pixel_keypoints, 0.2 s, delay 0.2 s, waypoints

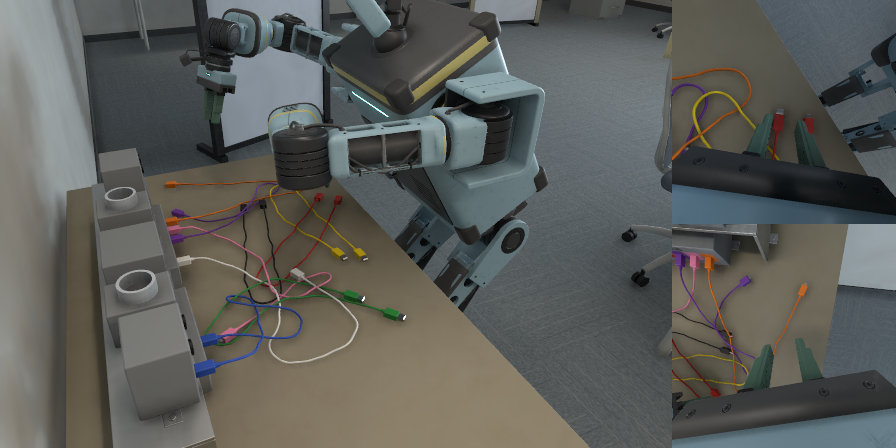R -327 -281 1372, -21 92 33, -69 -38 62, 32. L -42 -112 1347, 17 54 82, 93 19 -32, 32. Base. Camera 680, 0 -85 -53

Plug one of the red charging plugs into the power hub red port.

R381269500 L472393503491440503473435503 B500500500
